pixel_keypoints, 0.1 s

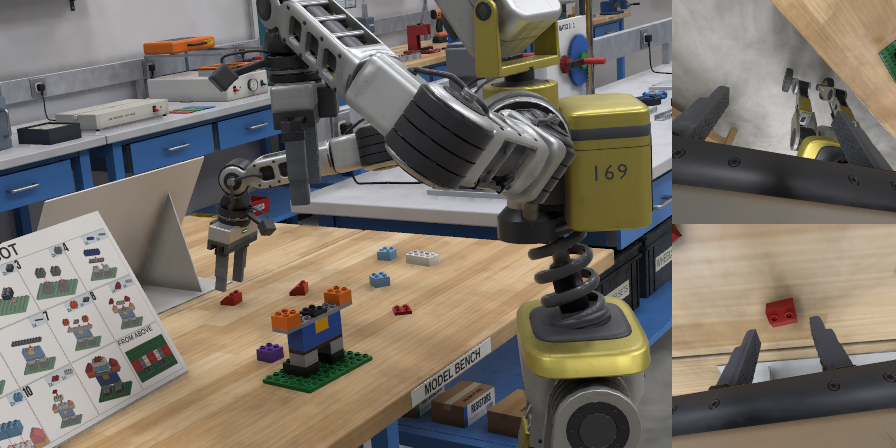R -206 108 2162, -10 94 31, -43 24 -87, 54. L -35 -47 1302, 8 97 23, 9 -24 97, 110. Base. Camera 628, -8 -97 -23

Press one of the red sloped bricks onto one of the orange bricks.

R398506501402585500385600503 B500500500
